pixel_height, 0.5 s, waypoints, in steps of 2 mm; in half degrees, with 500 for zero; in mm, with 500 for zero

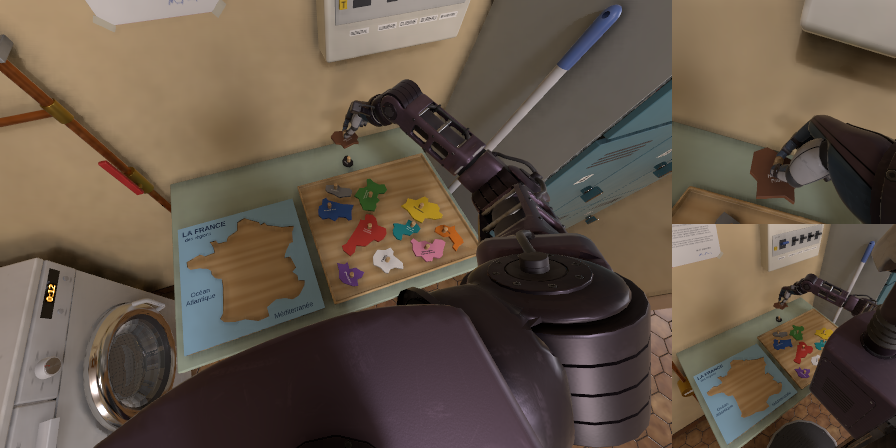R 26 481 519, -43 90 -5, -14 -1 99, 1, tips 12 30 105, 13 50 106, 5 38 53, -9 35 47, -18 35 43. Camera 1545, 0 89 45, 100 0 0

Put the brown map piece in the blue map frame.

R305165511500516501499t502509497i502490497m500500500r500500500l500500500
